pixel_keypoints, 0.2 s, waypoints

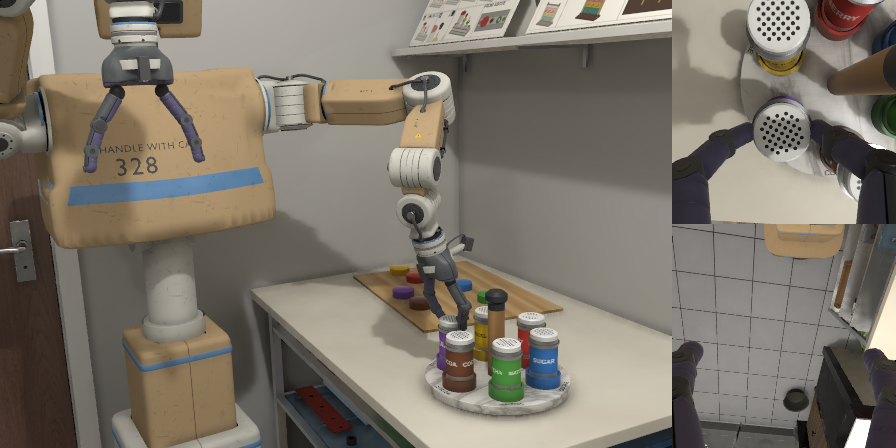R -260 -92 964, 4 98 21, 88 -13 46, 126, tips 0 -74 146, 0 74 147. L 216 177 1310, 30 89 34, 49 16 -86, 41, tips 0 27 146, 0 -30 146. Base. Camera 568, -4 -98 -21

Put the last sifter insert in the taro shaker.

R302266500256407500362392500 L598557500622645505607635495t500496499i500507499 B500500500
